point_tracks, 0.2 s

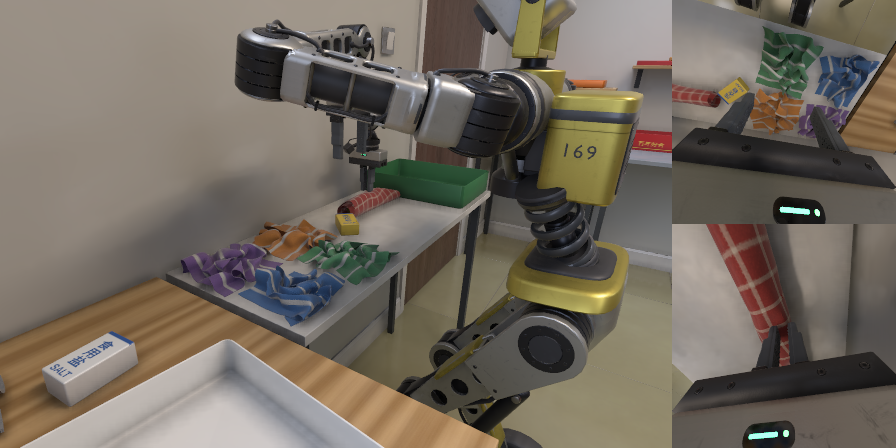R 98 -116 1301, -1 94 35, -81 -21 54, 13. L 30 -156 868, -1 94 35, -58 28 -77, 79. Base. Camera 413, 1 -94 -35
0: (367.3, 148.2, 1.259)
1: (370.4, 187.0, 1.292)
2: (361.6, 185.4, 1.310)
10: (350.4, 89.2, 0.826)
11: (335.7, 152.4, 0.830)
12: (361.5, 145.6, 0.906)
base: (0.000, 0.000, 0.000)

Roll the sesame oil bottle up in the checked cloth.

0: (366.9, 146.7, 1.259)
1: (370.1, 185.5, 1.292)
2: (361.2, 183.8, 1.310)
10: (350.3, 89.1, 0.827)
11: (335.6, 152.3, 0.831)
12: (361.4, 145.5, 0.907)
